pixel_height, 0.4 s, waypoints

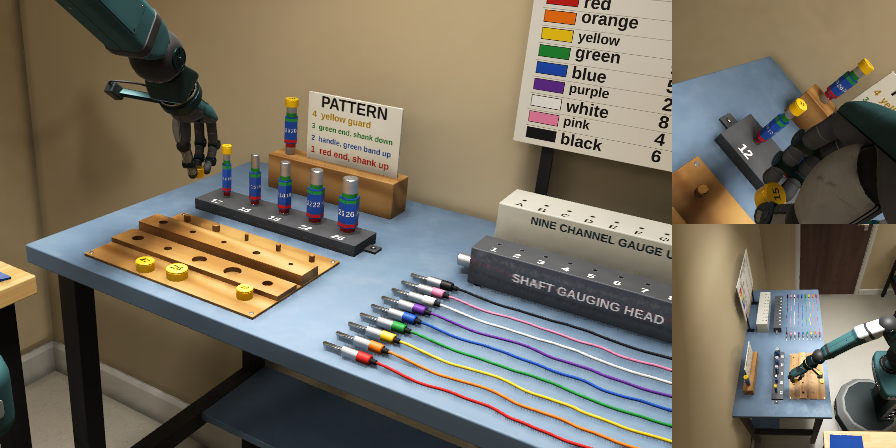R -207 394 1174, 3 100 4, 36 -5 93, 12, tips 15 33 124, 24 61 125, 6 59 125. Base. Camera 505, 2 38 92, 100 -5 0

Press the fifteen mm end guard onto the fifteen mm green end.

R239140142501506499488t501515495i499492497m500492497 B500500500
